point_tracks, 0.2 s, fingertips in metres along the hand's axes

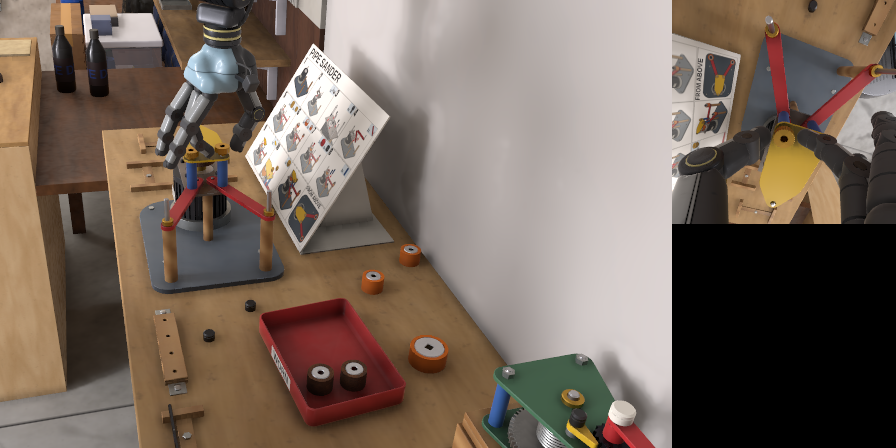R -196 -140 1248, -8 86 51, -83 23 -51, 31, tips 0 -28 175, 30 107 171, 0 26 178, -30 98 175. Camera 1572, 7 -86 -51
0: (221.4, 75.1, 1.187)
1: (234.7, 139.4, 1.261)
2: (208.1, 144.3, 1.235)
3 thumb: (0.000, -0.028, 0.175)
4 index: (0.030, 0.107, 0.171)
5 middle: (0.000, 0.026, 0.178)
6 ring: (-0.030, 0.098, 0.175)

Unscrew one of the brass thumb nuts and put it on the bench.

0: (221.1, 74.4, 1.187)
1: (236.6, 141.4, 1.252)
2: (206.5, 141.3, 1.243)
3 thumb: (0.000, -0.029, 0.176)
4 index: (0.030, 0.120, 0.161)
5 middle: (0.000, 0.027, 0.178)
6 ring: (-0.030, 0.115, 0.165)
